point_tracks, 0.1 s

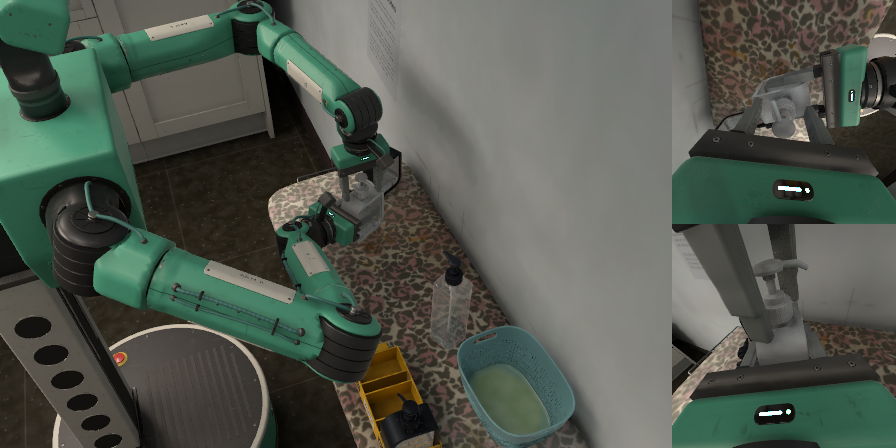R 62 -43 1466, 69 -40 61, 72 47 -51, 50. L 55 -73 1426, 6 69 72, -93 30 -21, 62. Base. Camera 1882, -6 -69 -72
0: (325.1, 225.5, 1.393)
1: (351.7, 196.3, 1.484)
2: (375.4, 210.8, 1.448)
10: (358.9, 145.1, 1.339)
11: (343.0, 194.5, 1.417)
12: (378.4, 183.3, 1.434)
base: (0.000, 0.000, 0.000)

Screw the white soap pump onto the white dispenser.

0: (325.1, 225.3, 1.393)
1: (353.3, 197.2, 1.481)
2: (373.6, 209.6, 1.451)
10: (358.9, 145.0, 1.339)
11: (345.5, 193.6, 1.418)
12: (375.8, 184.1, 1.432)
